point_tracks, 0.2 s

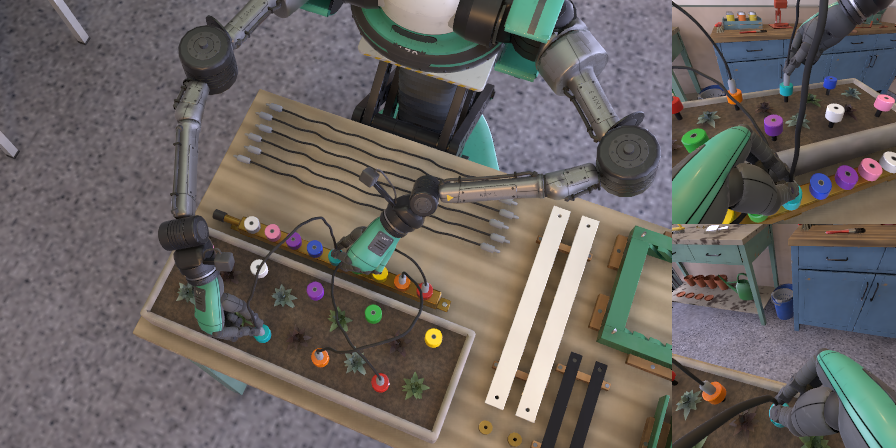R -145 181 1300, 67 34 66, -36 92 -11, 0, tips 16 39 125, 17 54 126, 7 44 69, -10 41 61, -22 40 55. L 5 51 1401, -49 9 87, 39 -86 31, 0, tips 17 -38 125, 17 -54 126, 6 -44 68, -10 -42 60, -22 -40 55. Base. Camera 1413, -7 -36 -93
0: (199.0, 307.3, 1.222)
1: (255.1, 320.3, 1.302)
2: (250.8, 331.0, 1.299)
3: (0.016, 0.039, 0.125)
4: (0.017, 0.054, 0.126)
5: (0.007, 0.044, 0.069)
6: (-0.010, 0.041, 0.061)
7: (-0.022, 0.040, 0.055)
10: (371.5, 246.2, 1.298)
11: (339.7, 245.5, 1.405)
12: (335.6, 254.7, 1.398)
13: (0.017, -0.038, 0.125)
14: (0.017, -0.054, 0.126)
15: (0.006, -0.044, 0.068)
16: (-0.010, -0.042, 0.060)
17: (-0.022, -0.040, 0.055)
base: (0.000, 0.000, 0.000)

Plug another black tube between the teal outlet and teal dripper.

0: (199.1, 308.0, 1.220)
1: (254.9, 320.3, 1.301)
2: (250.7, 331.0, 1.299)
3: (0.016, 0.050, 0.122)
4: (0.018, 0.043, 0.123)
7: (-0.021, 0.041, 0.054)
10: (371.5, 246.7, 1.297)
11: (340.2, 245.8, 1.405)
12: (336.1, 255.1, 1.399)
13: (0.016, -0.049, 0.122)
14: (0.018, -0.043, 0.123)
17: (-0.021, -0.040, 0.055)
